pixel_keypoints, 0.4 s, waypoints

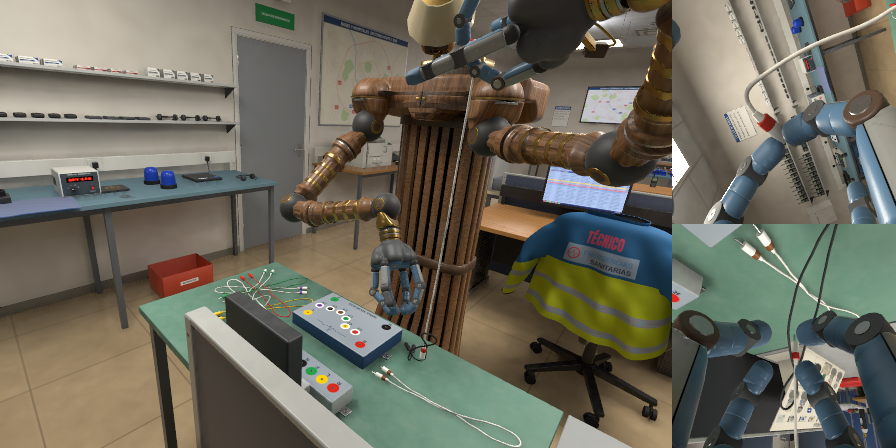R 166 220 910, 8 95 -30, 83 -23 -51, 37, tips 0 -29 179, 28 0 179, 0 28 179, -28 0 179. L 197 -275 545, -55 -8 83, 43 83 36, 5, tips 0 12 162, 115 0 178, 0 -13 163, -114 0 178. Base. Camera 661, 5 -95 -30

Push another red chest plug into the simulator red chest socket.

R556556500551625502573620498i500500500m500500500r500500500 L703182497626241496622222499t500494495i501500500m501511491r501500500 B500500500
